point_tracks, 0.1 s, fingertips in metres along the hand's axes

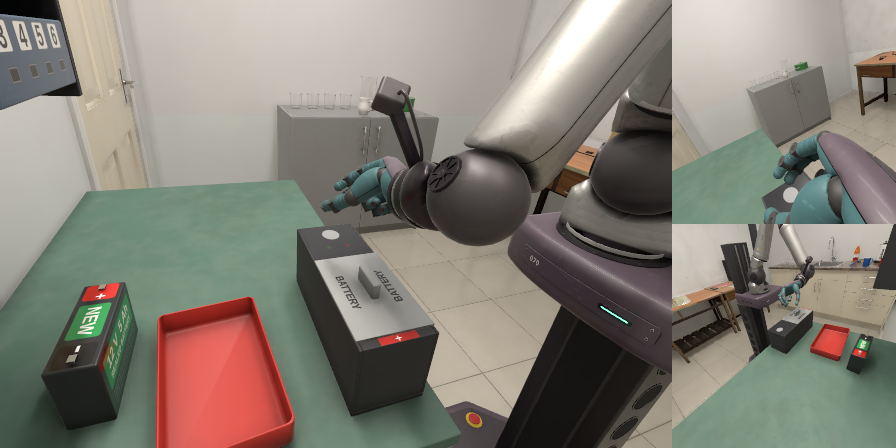R 4 -39 484, -74 25 63, 46 -50 73, 31, tips 15 22 124, 24 67 125, 6 70 126, -10 41 66, -21 39 60. Base. Camera 410, 6 -89 -46
0: (412.9, 165.3, 0.408)
1: (329.3, 203.9, 0.465)
2: (345.9, 187.7, 0.503)
3 thumb: (0.015, 0.022, 0.124)
4 index: (0.024, 0.067, 0.125)
5 middle: (0.006, 0.070, 0.126)
6 ring: (-0.010, 0.041, 0.066)
7 little: (-0.021, 0.039, 0.060)
base: (0.000, 0.000, 0.000)

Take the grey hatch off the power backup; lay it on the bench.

0: (422.9, 161.3, 0.427)
1: (340.4, 209.7, 0.460)
2: (344.7, 192.6, 0.496)
3 thumb: (0.015, 0.025, 0.124)
4 index: (0.024, 0.065, 0.125)
5 middle: (0.006, 0.066, 0.126)
6 ring: (-0.010, 0.041, 0.067)
7 little: (-0.021, 0.039, 0.059)
